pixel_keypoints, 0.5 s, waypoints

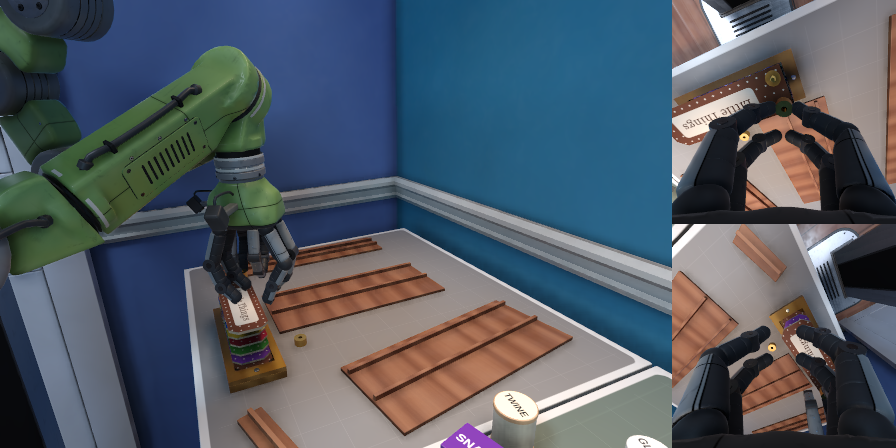R -108 85 551, 6 95 31, -99 1 16, 28, tips 18 -22 147, 18 22 147, -18 22 146, -18 -22 147. L -147 79 712, 5 95 32, 1 -32 95, 15, tips 18 15 147, 18 -16 147, -18 -10 145, -18 9 145. Base. Camera 386, -5 -95 -31

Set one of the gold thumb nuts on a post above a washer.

R408464500436592501405591499i500500500m500500500r500500500 L398472477413571460401575496t500497498i500505498m500499500r500501500
